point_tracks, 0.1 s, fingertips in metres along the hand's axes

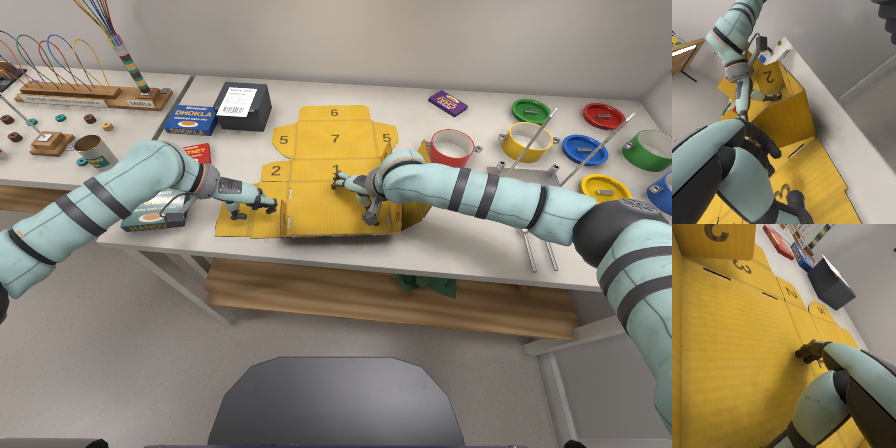R 42 -42 677, 0 52 85, -65 -65 39, 81, tips 12 -30 91, 17 107 92, 3 111 90. L -165 -17 615, 14 50 85, -98 20 4, 26, tips 13 -13 90, 13 -66 92, 5 -37 63. Base. Head 0 52. Camera 550, 0 -53 -85
0: (356.7, 169.8, 0.575)
1: (368.4, 218.9, 0.657)
2: (338.9, 191.9, 0.697)
3 thumb: (0.012, -0.030, 0.091)
4 index: (0.017, 0.107, 0.092)
5 middle: (0.003, 0.111, 0.090)
10: (231.5, 179.1, 0.512)
11: (246.2, 217.1, 0.615)
12: (267.3, 212.7, 0.614)
13 thumb: (0.013, -0.013, 0.090)
14 index: (0.013, -0.066, 0.092)
15 middle: (0.005, -0.037, 0.063)
base: (0.000, 0.000, 0.000)
head: (0.001, 0.906)

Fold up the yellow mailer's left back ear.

0: (356.6, 173.2, 0.585)
1: (368.8, 221.5, 0.666)
2: (339.7, 195.3, 0.707)
3 thumb: (0.013, -0.017, 0.099)
4 index: (0.017, 0.100, 0.096)
5 middle: (0.003, 0.106, 0.093)
10: (220.1, 156.8, 0.514)
11: (236.8, 199.2, 0.616)
12: (257.5, 193.1, 0.617)
13 thumb: (0.013, -0.012, 0.090)
15 middle: (0.005, -0.037, 0.062)
